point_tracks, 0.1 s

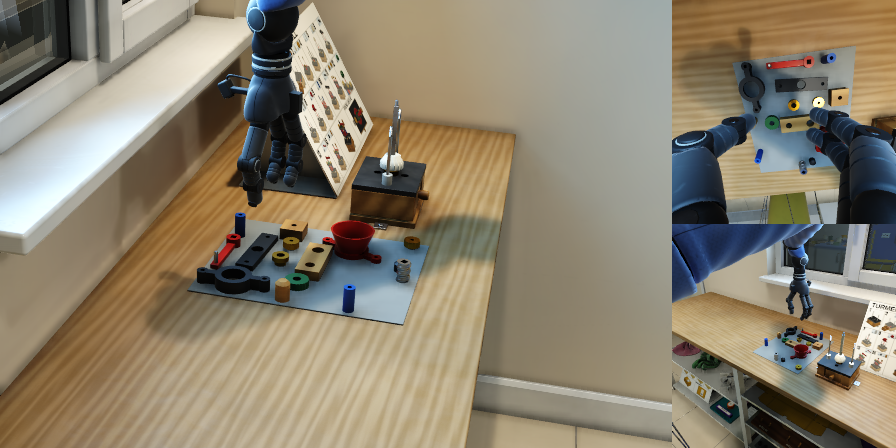R -104 -66 1685, -4 90 42, 39 -37 84, 69, tips 0 -49 177, 15 43 178, -15 42 178. Base. Camera 814, 6 -90 -42
0: (269.9, 107.5, 1.634)
1: (255.5, 190.5, 1.647)
2: (281.1, 170.9, 1.722)
3: (0.000, -0.049, 0.177)
4: (0.015, 0.043, 0.178)
5: (-0.015, 0.042, 0.178)
base: (0.000, 0.000, 0.000)

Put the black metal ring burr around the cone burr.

0: (253.0, 135.3, 1.619)
1: (240.4, 218.3, 1.635)
2: (261.8, 198.0, 1.706)
3: (0.000, -0.043, 0.177)
4: (0.015, 0.040, 0.178)
5: (-0.015, 0.039, 0.178)
